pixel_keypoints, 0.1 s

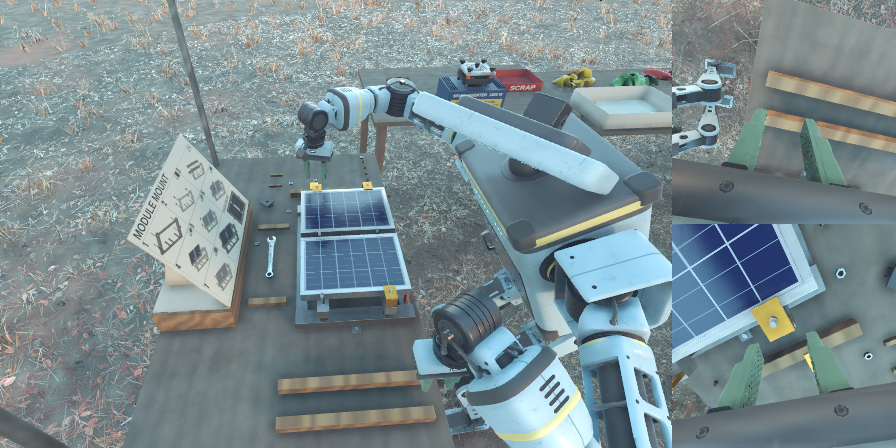R -67 -161 1184, 0 73 69, -98 -12 14, 42. L 184 288 648, -1 73 69, -100 5 -7, 34. Base. Camera 1643, 0 -73 -69

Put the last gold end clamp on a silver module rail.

R477377505487427501470422507 L615687500585736500614732500 B500500500
